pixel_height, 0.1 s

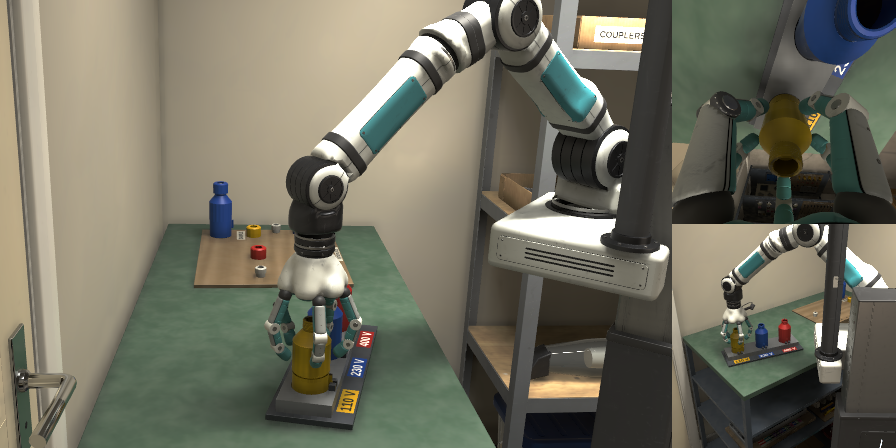R -17 482 1020, 0 100 0, 75 0 -67, 67, tips 0 -42 147, 39 -13 146, 24 34 146, -25 34 147, -39 -13 147. Base. Camera 581, 1 27 96, 100 -4 0

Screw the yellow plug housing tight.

R310345098500446500501t500500500i500500500m500500500r500500500l499500500 B500500500
